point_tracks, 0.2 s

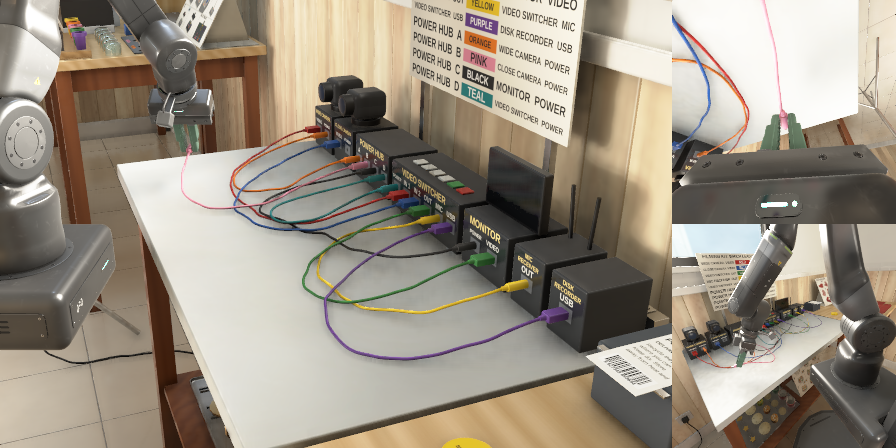R -280 -152 1518, 1 64 77, -100 -1 2, 11. Camera 534, 0 -92 -40
0: (178.2, 95.6, 1.426)
1: (196.2, 143.5, 1.518)
2: (180.3, 143.3, 1.518)

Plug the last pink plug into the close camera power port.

0: (194.2, 94.4, 1.432)
1: (213.1, 142.4, 1.522)
2: (203.2, 141.9, 1.526)
